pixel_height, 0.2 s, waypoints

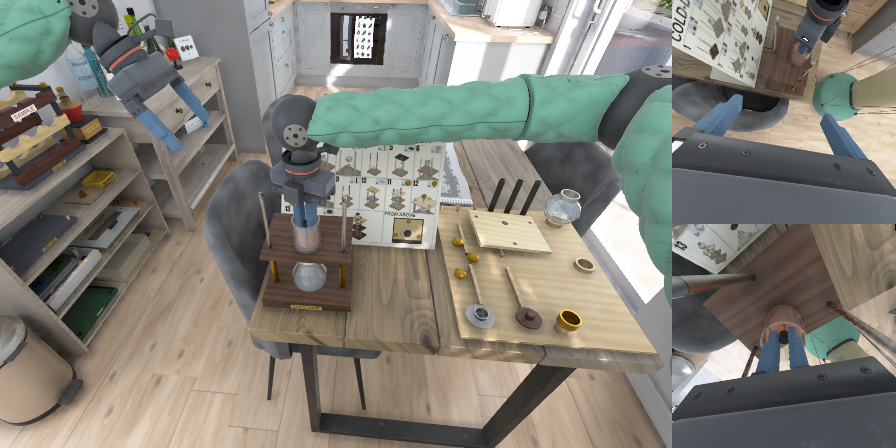R -59 440 507, 0 100 0, 91 0 -42, 13. L -265 266 566, 53 85 -6, -10 -1 -100, 110. Base. Camera 645, 0 66 75, 100 0 0

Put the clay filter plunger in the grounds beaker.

R305222203500500500511 L188127379500500500500 B500501500
